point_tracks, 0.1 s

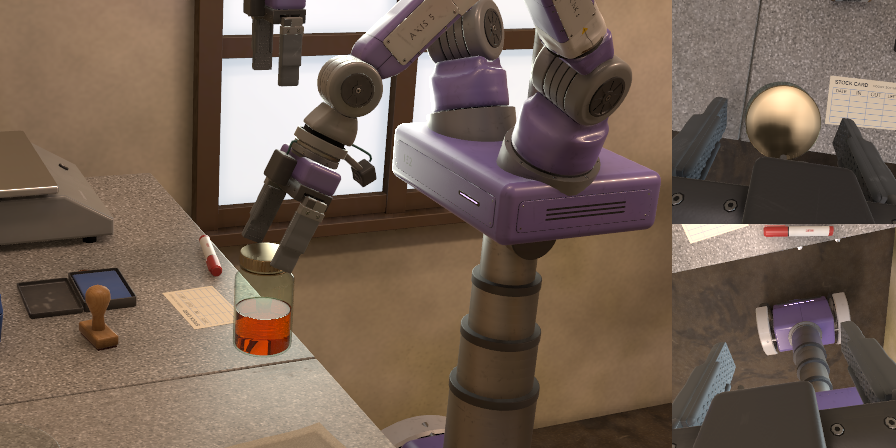R -87 -222 1603, -6 94 34, -41 -34 85, 94. L -84 27 1406, -45 88 13, -40 -34 85, 94. Camera 650, 6 -94 -34
0: (277.4, -16.6, 1.562)
1: (288.7, 77.1, 1.555)
2: (260.1, 59.8, 1.652)
10: (311.1, 159.4, 1.390)
11: (252.8, 229.1, 1.454)
12: (285.0, 261.1, 1.357)

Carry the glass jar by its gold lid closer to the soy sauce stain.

0: (277.6, -16.7, 1.563)
1: (289.0, 76.9, 1.555)
2: (260.3, 59.6, 1.652)
10: (308.1, 164.8, 1.391)
11: (249.8, 234.2, 1.455)
12: (281.8, 266.5, 1.358)
